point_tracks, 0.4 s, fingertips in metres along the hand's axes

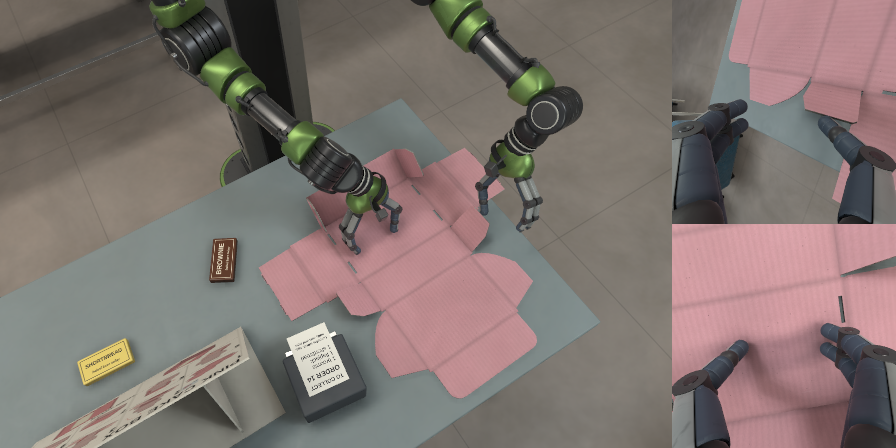R 82 26 1105, 17 74 65, -89 40 -23, 80, tips 0 -49 145, 12 48 147, -12 48 146. L 341 -17 1044, 0 92 40, -61 -31 72, 78, tips 0 47 145, 12 -48 146, -12 -48 146. Base. Camera 1004, -4 -48 -87
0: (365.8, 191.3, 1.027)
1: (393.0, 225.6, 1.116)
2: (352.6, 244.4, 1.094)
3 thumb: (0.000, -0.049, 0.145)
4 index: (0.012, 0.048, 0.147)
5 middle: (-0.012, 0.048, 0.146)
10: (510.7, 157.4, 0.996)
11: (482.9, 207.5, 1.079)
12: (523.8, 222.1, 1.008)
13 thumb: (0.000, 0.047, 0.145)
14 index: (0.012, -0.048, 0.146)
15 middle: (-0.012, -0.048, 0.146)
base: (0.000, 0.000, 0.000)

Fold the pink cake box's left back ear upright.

0: (365.3, 195.1, 1.038)
1: (389.1, 229.8, 1.127)
2: (355.2, 245.7, 1.107)
3 thumb: (0.000, -0.049, 0.146)
5 middle: (-0.012, 0.032, 0.147)
10: (470.3, 181.2, 0.968)
11: (453.4, 226.4, 1.066)
12: (491.4, 244.8, 0.987)
13 thumb: (0.000, 0.052, 0.145)
14 index: (0.012, -0.047, 0.147)
15 middle: (-0.012, -0.048, 0.147)
base: (0.000, 0.000, -0.001)
